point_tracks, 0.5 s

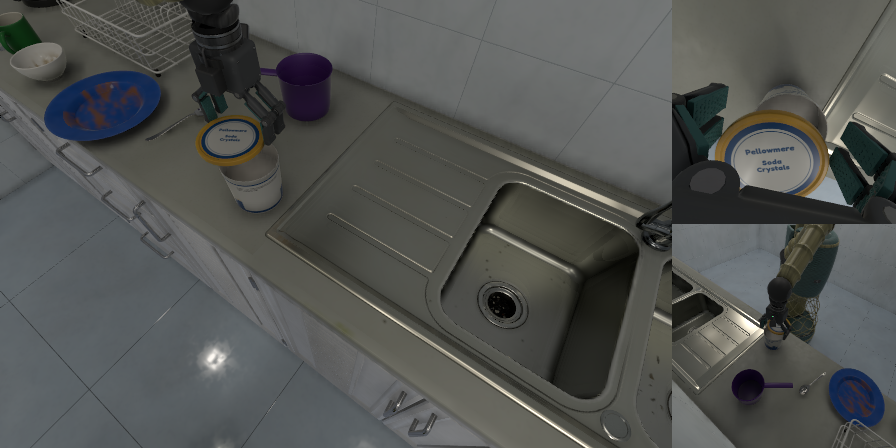R -160 -175 591, 1 54 84, 89 38 -25, 110. Camera 557, 0 -55 -84
0: (225.2, 59.2, 0.490)
1: (214.6, 112.9, 0.607)
2: (275.8, 135.4, 0.575)

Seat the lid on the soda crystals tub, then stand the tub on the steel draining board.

0: (232.3, 63.2, 0.485)
1: (220.1, 119.3, 0.599)
2: (282.3, 136.9, 0.573)
